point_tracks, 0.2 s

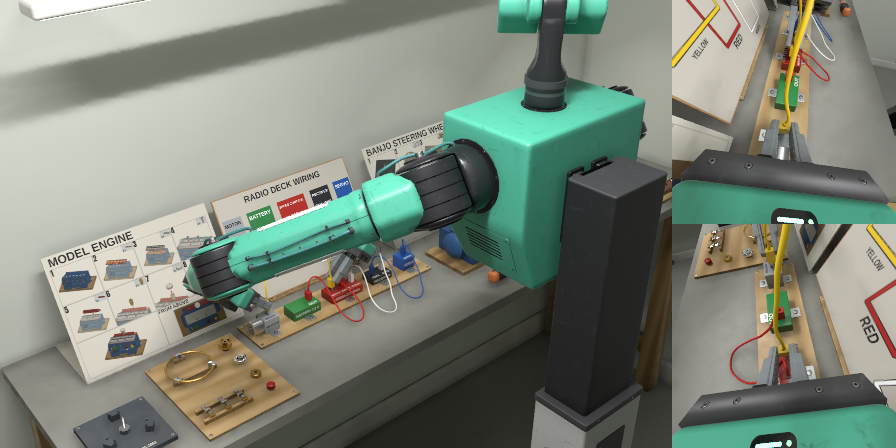R -6 134 2130, -53 85 -3, -62 -36 70, 16. L -175 190 2008, 59 36 72, 63 36 -69, 16. Base. Camera 1202, -3 -88 -48
0: (357.5, 235.5, 2.133)
1: (337.1, 278.2, 2.118)
2: (328.4, 272.6, 2.142)
10: (228.3, 286.8, 1.921)
11: (266.7, 304.9, 1.995)
12: (258.3, 298.7, 2.020)
base: (0.000, 0.000, 0.000)

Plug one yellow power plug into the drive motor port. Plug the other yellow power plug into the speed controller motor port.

0: (357.4, 237.5, 2.137)
1: (335.0, 278.9, 2.126)
2: (330.2, 275.7, 2.140)
10: (228.2, 288.9, 1.924)
11: (264.7, 305.6, 2.004)
12: (260.0, 302.1, 2.018)
